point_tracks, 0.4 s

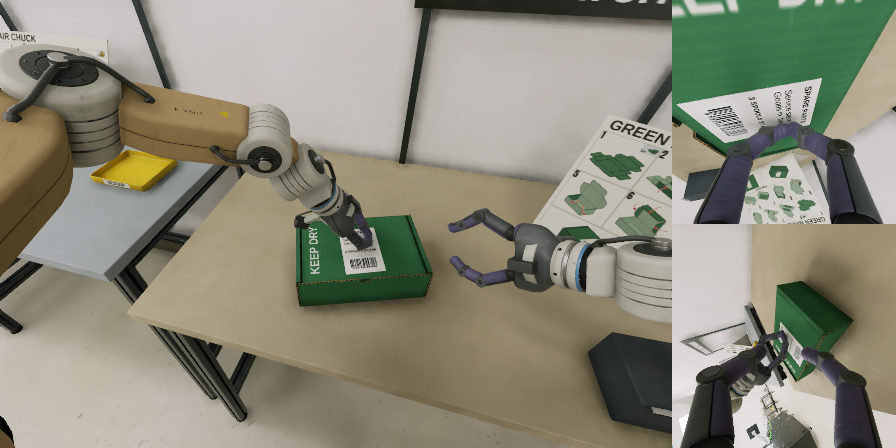R 200 34 518, -55 -10 83, 12 97 20, 40, tips 0 -28 146, 0 28 146. L 64 27 637, 51 44 74, -10 -83 56, 0, tips 0 11 145, 0 1 143. Base. Head 20 43. Camera 1348, 0 -72 -69
0: (535.8, 257.9, 0.419)
1: (456.0, 226.3, 0.512)
2: (457.7, 261.2, 0.524)
3: (0.000, -0.028, 0.146)
4: (0.000, 0.028, 0.146)
10: (336.6, 208.5, 0.549)
11: (366.1, 232.2, 0.643)
12: (367.6, 240.6, 0.632)
13: (0.000, 0.011, 0.145)
14: (0.000, 0.001, 0.143)
base: (0.000, 0.000, 0.000)
head: (0.348, 0.758)

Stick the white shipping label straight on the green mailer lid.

0: (536.1, 258.2, 0.418)
1: (456.2, 226.4, 0.511)
2: (457.8, 261.3, 0.523)
10: (341.6, 234.0, 0.508)
11: (372.3, 255.8, 0.602)
12: (374.0, 265.2, 0.590)
13: (0.000, -0.014, 0.132)
14: (0.000, 0.027, 0.124)
